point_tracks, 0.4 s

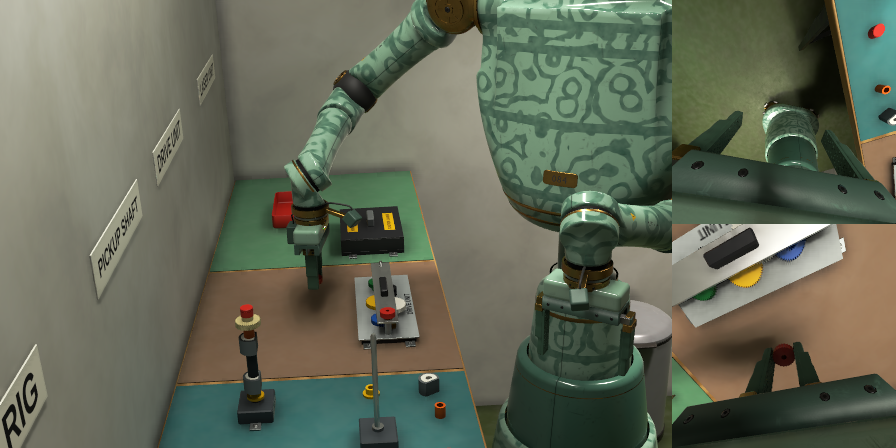R -40 104 1681, 5 93 37, -16 38 -91, 27. L 360 192 1291, 6 92 38, -82 -17 54, 110. Base. Camera 808, -6 -92 -38
0: (310.1, 219.4, 1.636)
1: (316.4, 272.5, 1.703)
2: (311.8, 283.2, 1.660)
10: (585.4, 280.2, 1.246)
11: (539.1, 343.1, 1.326)
12: (625.7, 365.5, 1.256)
base: (0.000, 0.000, 0.000)

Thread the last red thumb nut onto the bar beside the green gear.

0: (338.4, 209.5, 1.683)
1: (338.2, 265.2, 1.735)
2: (345.2, 268.2, 1.720)
10: (585.5, 280.3, 1.246)
11: (539.3, 343.2, 1.326)
12: (625.8, 365.6, 1.255)
